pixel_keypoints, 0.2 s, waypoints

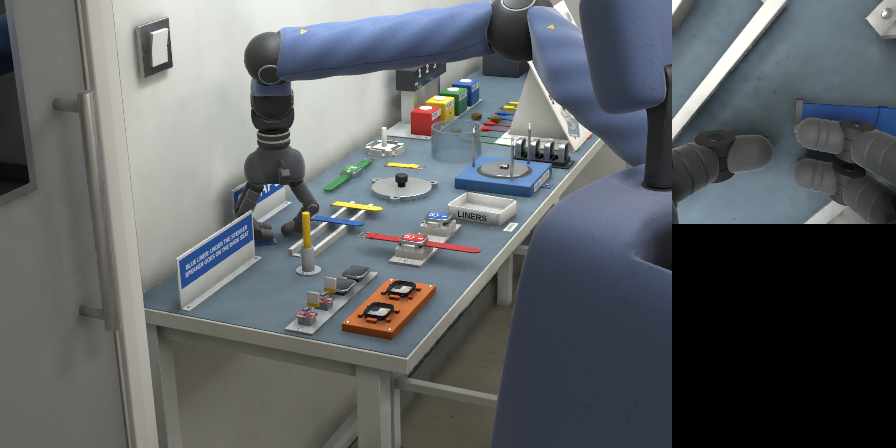R -110 21 2089, 1 92 38, -97 10 -21, 14, tips 0 -19 159, 15 17 160, -15 17 160. Base. Camera 768, -3 -93 -36

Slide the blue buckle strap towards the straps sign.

R444424504455511504440514504t500500501i500499501m500500500 B500500500
